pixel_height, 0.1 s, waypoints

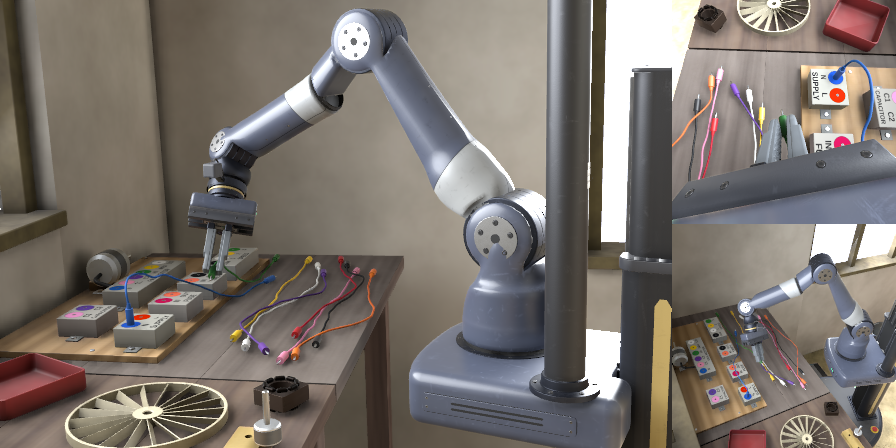R -218 346 1374, -13 79 -61, -98 -20 -5, 10. Base. Camera 458, -1 20 98, 100 4 0

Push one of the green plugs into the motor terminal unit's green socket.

R191231158535471522490 B501500501
